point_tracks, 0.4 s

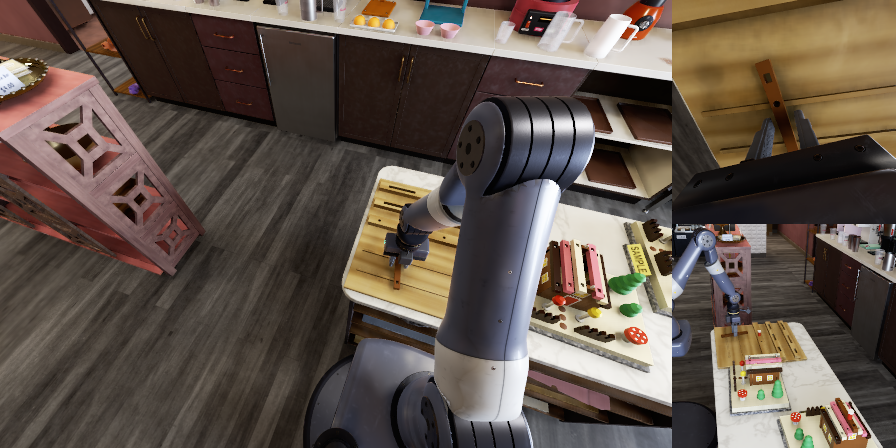R 186 115 792, 0 57 82, 99 14 -10, 32. Base. Camera 751, 0 -57 -82
0: (406.7, 241.1, 0.693)
1: (389.0, 260.6, 0.795)
2: (406.6, 263.3, 0.790)
base: (0.000, 0.000, 0.000)

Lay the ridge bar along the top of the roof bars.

0: (406.6, 241.5, 0.696)
1: (392.3, 261.4, 0.796)
2: (403.0, 263.0, 0.793)
